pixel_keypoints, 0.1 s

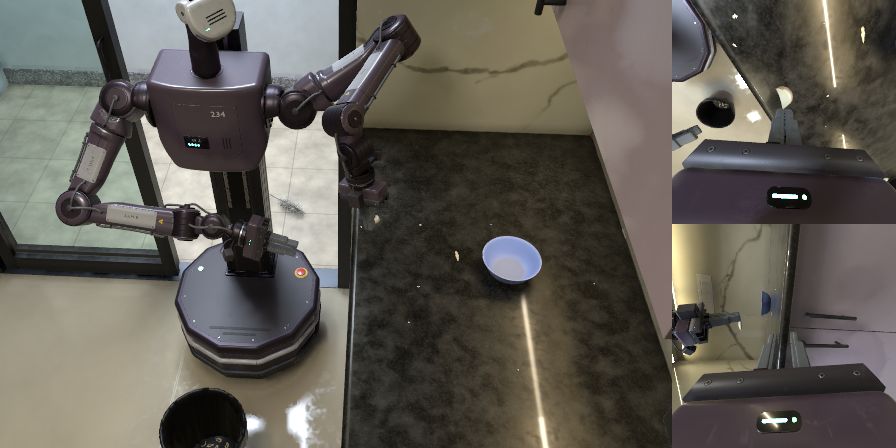R -112 62 1679, 96 27 -2, -21 78 59, 18. L 82 0 1598, 18 80 57, 82 20 -54, 0. Camera 2140, 0 -68 -73

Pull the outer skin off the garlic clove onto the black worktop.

R427505506472505495473522496 L522439501535501500526497503
